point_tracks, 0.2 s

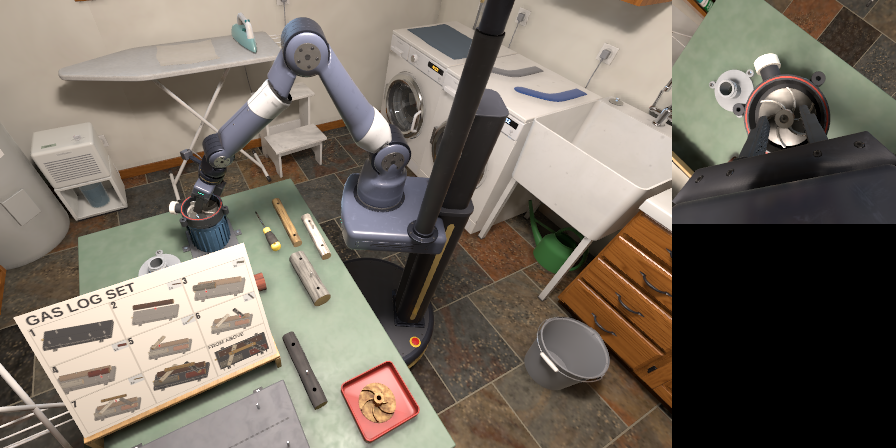R -404 -64 1072, -46 56 69, 14 -72 68, 45. Base. Camera 1724, 5 -68 -74
0: (208.9, 175.9, 0.989)
1: (195.9, 209.3, 1.050)
2: (204.5, 194.5, 1.094)
base: (0.000, 0.000, 0.000)

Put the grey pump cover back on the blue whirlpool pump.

0: (208.8, 175.0, 0.987)
1: (195.7, 208.5, 1.048)
2: (204.3, 193.7, 1.092)
